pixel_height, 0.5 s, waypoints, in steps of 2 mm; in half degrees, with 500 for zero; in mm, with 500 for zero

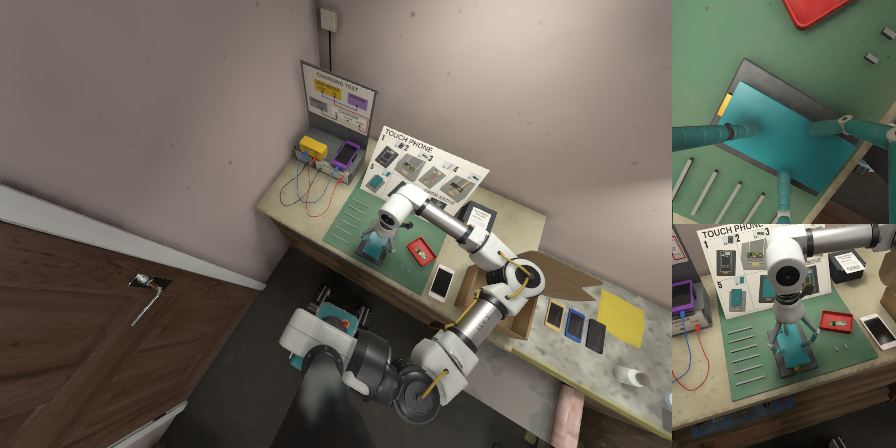R 173 908 279, 0 100 0, -49 0 -87, 61, tips 0 -37 189, 32 18 188, -32 18 188. Camera 1756, 0 93 36, 100 0 0

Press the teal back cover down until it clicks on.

R376240414500500499507t500498501i503501501m497502501
